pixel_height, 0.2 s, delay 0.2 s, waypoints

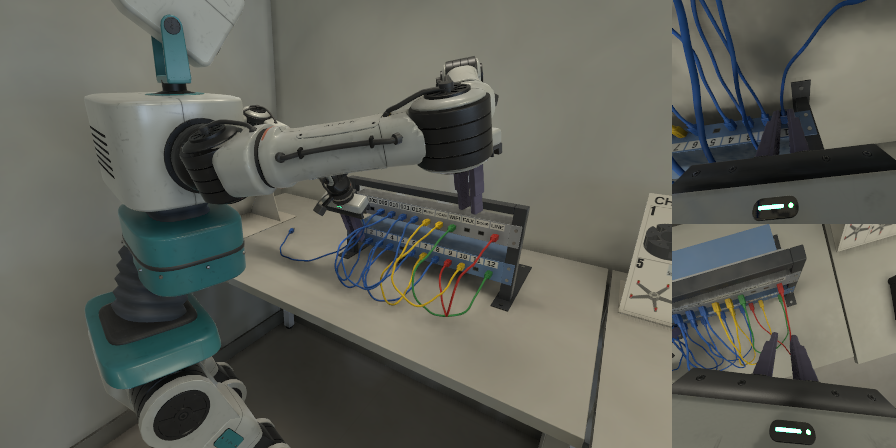R 282 250 747, 23 97 12, 48 0 -88, 23. L 65 450 1047, 28 87 40, -80 -1 59, 13. Base. Camera 530, 0 36 93, 100 0 0

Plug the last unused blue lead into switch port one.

R469204279500500500500 L357235080500500500487 B500500500
